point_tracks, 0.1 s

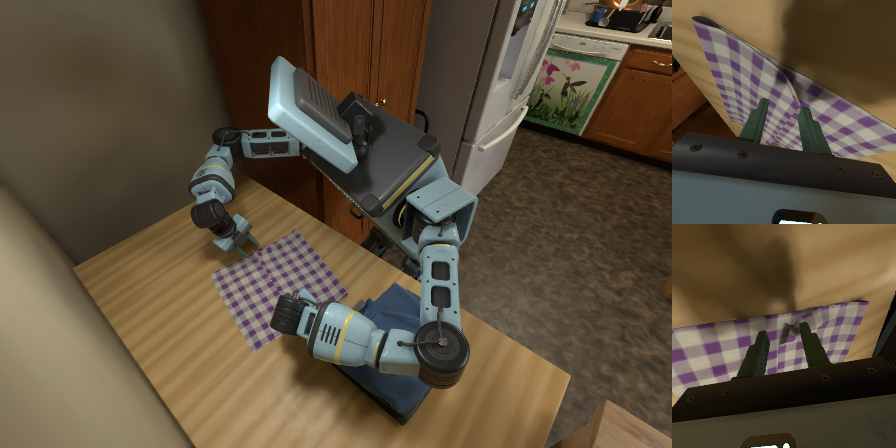R -279 80 1085, 36 52 77, 58 -77 25, 40. L -106 229 915, -3 17 99, -73 66 -14, 39. Base. Camera 1644, -2 -72 -69
0: (227.1, 228.9, 0.992)
1: (243.7, 254.9, 1.077)
2: (255.5, 240.4, 1.092)
10: (292.6, 310.1, 0.797)
11: (288.5, 313.6, 0.911)
12: (304.7, 298.6, 0.920)
base: (0.000, 0.000, 0.000)

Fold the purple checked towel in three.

0: (220.5, 225.2, 0.971)
1: (234.7, 253.6, 1.053)
2: (247.9, 239.7, 1.072)
10: (284.0, 305.2, 0.776)
11: (280.1, 314.2, 0.886)
12: (297.4, 299.2, 0.898)
